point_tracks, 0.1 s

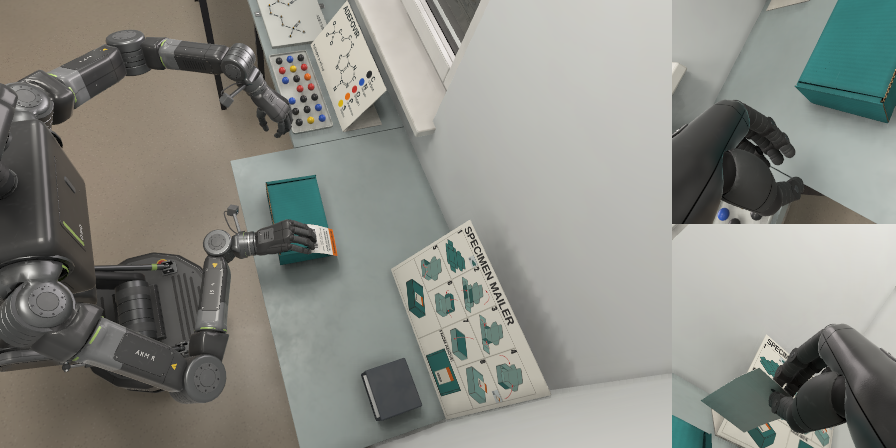R -65 35 1110, 79 20 58, 60 -45 -66, 0, tips 15 39 123, 21 52 124, 4 50 125, -13 47 121, -27 49 109. L -184 -270 1262, -15 40 90, -91 -41 3, 21, tips 16 -29 125, 21 -64 126, 4 -65 125, -12 -65 121, -28 -67 109. Base. Camera 1200, 10 -42 -90
0: (267.6, 227.6, 1.040)
1: (307.0, 238.4, 1.116)
2: (311.4, 235.0, 1.103)
3: (0.015, 0.039, 0.123)
4: (0.021, 0.052, 0.124)
5: (0.004, 0.050, 0.125)
6: (-0.013, 0.047, 0.121)
7: (-0.027, 0.049, 0.109)
10: (271.9, 102.0, 1.154)
11: (264.7, 126.3, 1.263)
12: (277.5, 132.0, 1.261)
13: (0.016, -0.029, 0.125)
14: (0.021, -0.064, 0.126)
15: (0.004, -0.065, 0.125)
16: (-0.012, -0.065, 0.121)
17: (-0.028, -0.067, 0.109)
base: (0.000, 0.000, 0.000)

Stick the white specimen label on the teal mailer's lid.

0: (261.5, 207.4, 1.064)
1: (300.6, 219.3, 1.140)
2: (304.9, 215.8, 1.127)
3: (0.015, 0.041, 0.122)
4: (0.021, 0.051, 0.124)
5: (0.004, 0.049, 0.124)
6: (-0.013, 0.048, 0.122)
10: (271.9, 101.8, 1.153)
11: (264.7, 126.1, 1.262)
12: (277.6, 131.9, 1.261)
13: (0.015, -0.029, 0.125)
14: (0.021, -0.065, 0.126)
17: (-0.028, -0.068, 0.109)
